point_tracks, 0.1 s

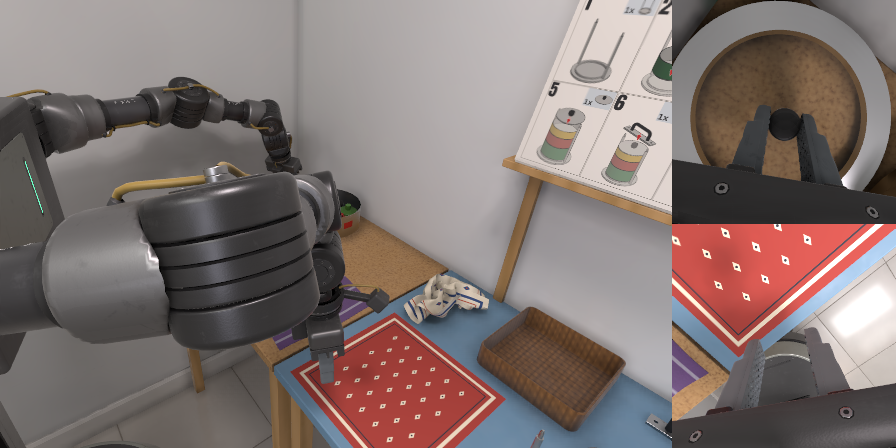R -18 222 642, 4 86 51, 19 49 -85, 36. L -160 -133 1395, 13 64 76, 89 26 -37, 25. Base. Camera 1418, 5 -87 -49
0: (319.3, 305.5, 0.581)
1: (320.8, 349.0, 0.666)
2: (326.7, 377.0, 0.618)
10: (280.7, 158.2, 1.303)
11: (294.3, 186.0, 1.387)
12: (283.3, 183.1, 1.403)
base: (0.000, 0.000, 0.000)

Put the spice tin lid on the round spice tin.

0: (319.1, 305.7, 0.580)
1: (320.6, 349.2, 0.665)
2: (326.5, 377.3, 0.617)
10: (280.4, 146.8, 1.284)
11: (291.1, 174.9, 1.371)
12: (286.1, 173.6, 1.379)
